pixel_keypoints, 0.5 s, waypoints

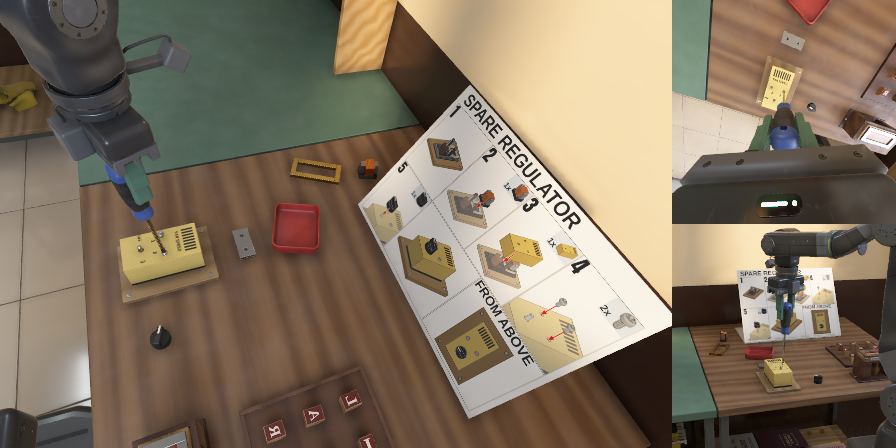R -249 -50 484, -12 58 81, 71 62 -33, 31. Camera 1363, 12 -58 -81

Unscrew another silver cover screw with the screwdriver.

R276291443310415452323447441
